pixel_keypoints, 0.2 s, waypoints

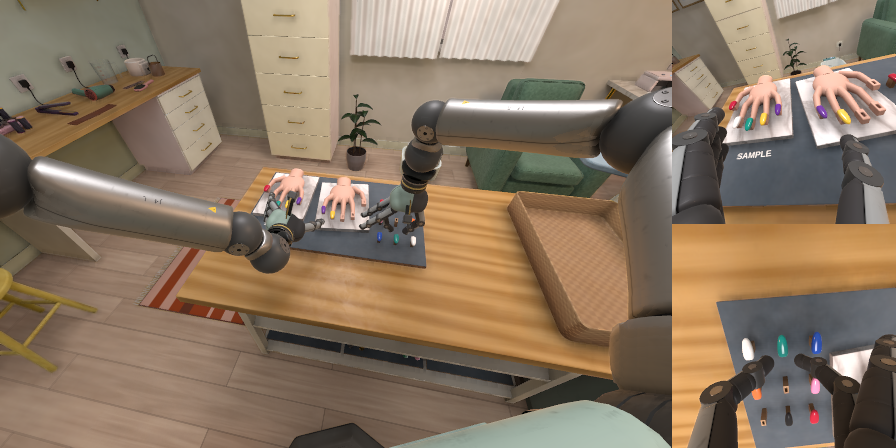R 175 12 715, -5 69 72, -98 -16 8, 22, tips 0 -21 144, 23 100 131, 0 20 146, -23 101 131. L -113 -30 709, 6 -37 93, 93 35 8, 126, tips 0 76 145, 23 -74 147, 0 -74 147, -23 -74 147. Camera 1414, 0 -70 -71

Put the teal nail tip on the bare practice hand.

R570465524566514522554511521t500500500i500502498m500499500r500502499 L447508501483496500433469502t500500500
